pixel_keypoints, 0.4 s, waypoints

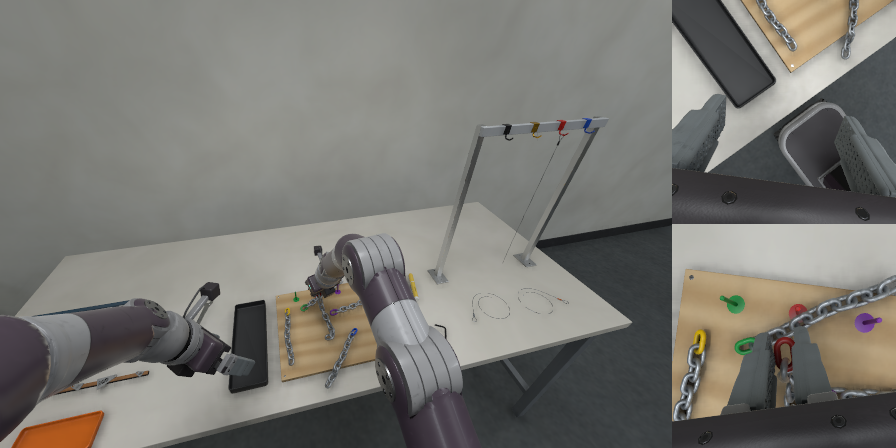R -62 219 908, -25 49 83, 85 -30 43, 19. L -215 259 551, 24 53 81, 85 29 -44, 94. Base. Camera 774, 0 -82 -58

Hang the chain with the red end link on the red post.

R487573528476594528484589523 L352675500 B500500500
